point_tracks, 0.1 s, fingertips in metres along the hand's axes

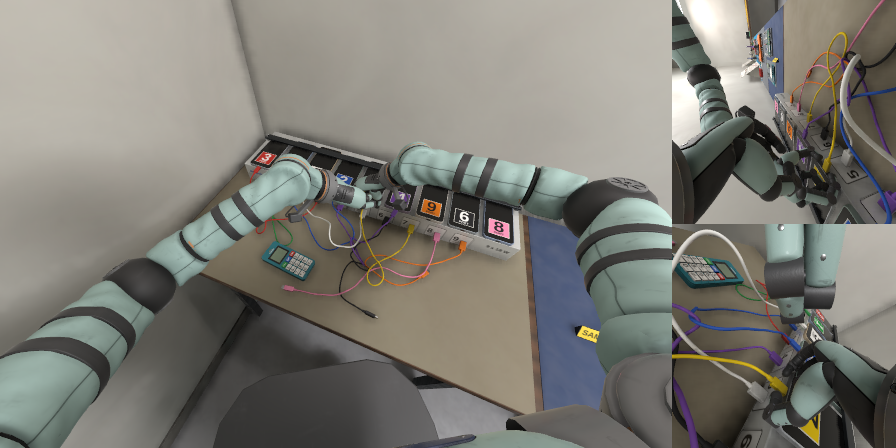R 77 -57 663, 0 54 84, -90 -37 24, 14, tips 14 19 91, 14 55 92, 6 37 56. L 55 -62 574, 28 -13 95, -93 -28 24, 7, tips 14 -25 89, 15 -53 90, 6 -37 61. Base. Head -9 46. Camera 1332, 2 -58 -82
0: (367.4, 171.3, 0.562)
1: (368.5, 204.7, 0.659)
2: (356.9, 200.3, 0.667)
3 thumb: (0.014, 0.019, 0.091)
4 index: (0.014, 0.055, 0.092)
5 middle: (0.006, 0.037, 0.056)
10: (345.8, 198.9, 0.460)
11: (352.5, 195.8, 0.577)
12: (363.2, 198.7, 0.571)
13 thumb: (0.014, -0.025, 0.089)
14 index: (0.015, -0.053, 0.090)
15 middle: (0.006, -0.037, 0.061)
base: (0.000, 0.000, 0.000)
head: (-0.149, 0.798)

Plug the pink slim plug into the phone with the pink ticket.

0: (367.5, 169.1, 0.552)
1: (368.6, 203.3, 0.649)
2: (357.0, 199.0, 0.657)
3 thumb: (0.014, 0.021, 0.091)
4 index: (0.014, 0.059, 0.092)
5 middle: (0.006, 0.036, 0.061)
10: (339.9, 201.2, 0.435)
11: (347.2, 197.2, 0.553)
12: (360.6, 200.9, 0.545)
13 thumb: (0.014, -0.022, 0.091)
14 index: (0.014, -0.057, 0.092)
15 middle: (0.005, -0.037, 0.062)
